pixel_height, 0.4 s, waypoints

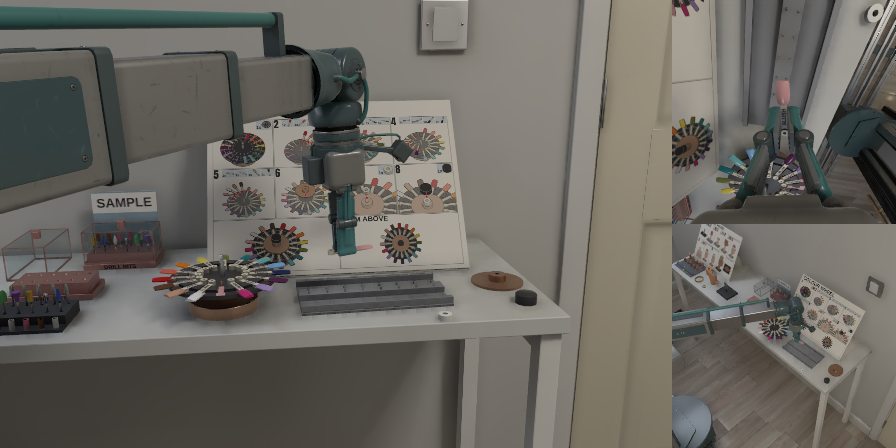R 8 238 813, 6 100 2, 34 0 -94, 6. Base. Camera 323, 0 25 97, 100 1 0

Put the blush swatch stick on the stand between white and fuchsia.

R294242095499601495498
